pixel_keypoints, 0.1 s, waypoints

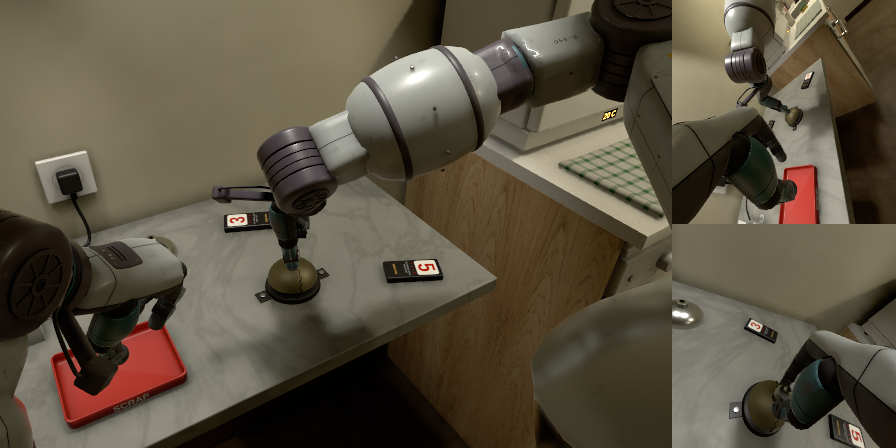R -71 45 905, -1 81 59, 0 -59 81, 8, tips 22 38 153, 23 78 155, 8 54 86. L -216 119 603, -25 64 72, -51 54 -67, 19, tips 21 -31 153, 22 -85 155, 9 -54 93. Camera 640, 2 -81 -58

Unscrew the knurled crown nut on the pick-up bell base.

R453446501457543506453533496t501513496i502487496m500500496 L301564501290676504314645499t500500500i500500500m500500500
